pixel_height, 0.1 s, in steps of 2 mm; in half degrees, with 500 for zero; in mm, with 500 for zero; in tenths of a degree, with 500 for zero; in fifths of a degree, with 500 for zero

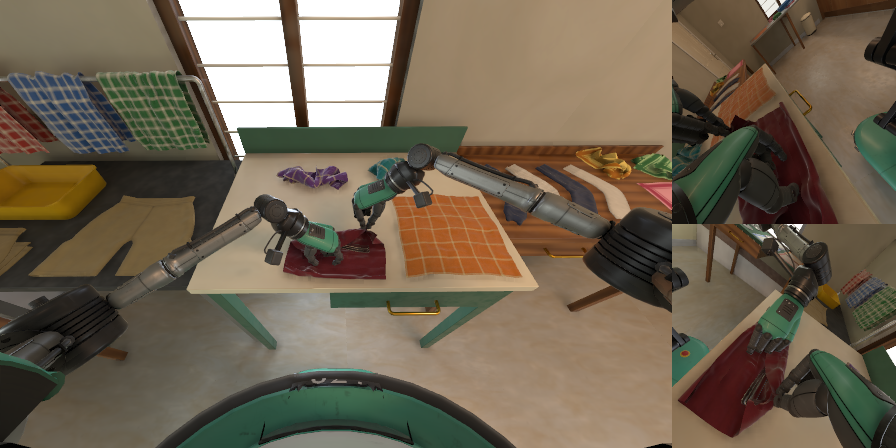R 79 463 379, 1 100 -4, -100 1 4, 0, tips 14 39 126, 17 52 126, 6 45 63, -11 43 56, -22 42 51. L -29 527 304, 1 100 1, -100 1 0, 21, tips 15 -22 124, 15 -72 125, 6 -44 74, -10 -40 66, -21 -39 60. Base. Head 0 48. Camera 1392, 0 77 64, 100 0 0

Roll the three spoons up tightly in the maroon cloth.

R365229462510499500501t502520493i504482493m500500501r500500500l501499501 L324261432500500500501t500500500i500500501m500500500r500500500l500500500 B500500500
